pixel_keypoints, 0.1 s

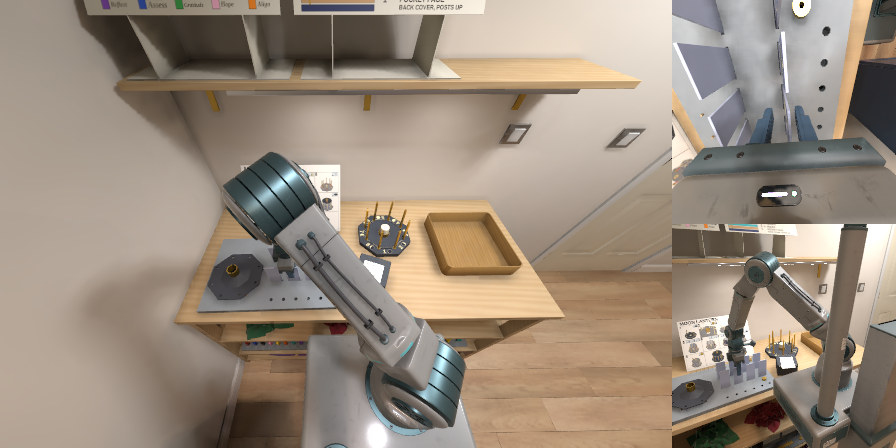R -159 165 805, 0 66 75, 3 75 -66, 30. Base. Head -1 49. Camera 811, 0 -66 -75

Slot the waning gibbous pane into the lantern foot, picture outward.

R450539499456563487455570512 B500500500 E500500
